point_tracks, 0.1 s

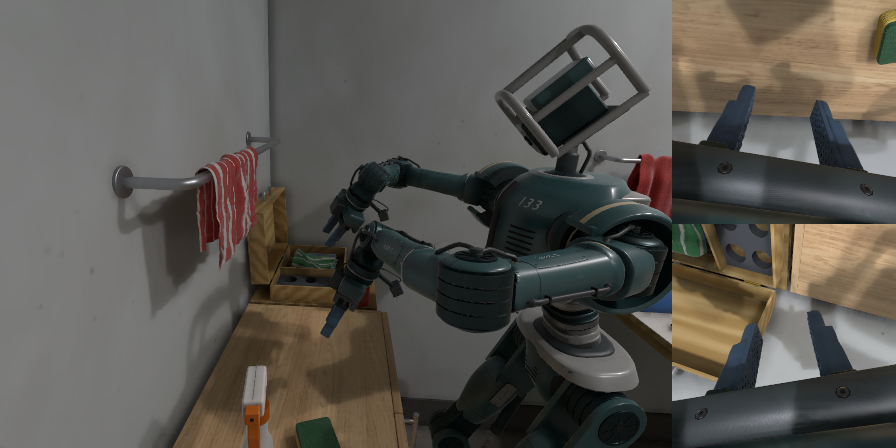R -18 31 1035, -52 68 52, 16 67 -72, 42. L -13 208 807, -47 85 24, -15 19 -97, 51. Base. Camera 585, 3 -95 -30
0: (352.8, 202.8, 0.973)
1: (326.6, 226.7, 1.057)
2: (329.9, 242.7, 1.012)
10: (356.5, 275.7, 0.778)
11: (325.9, 330.8, 0.772)
12: (331.6, 315.7, 0.841)
base: (0.000, 0.000, 0.000)

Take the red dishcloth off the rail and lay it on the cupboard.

0: (354.7, 196.5, 0.959)
1: (325.9, 221.9, 1.037)
2: (331.2, 237.9, 0.994)
10: (358.4, 266.9, 0.763)
11: (323.9, 321.0, 0.757)
12: (332.8, 308.5, 0.825)
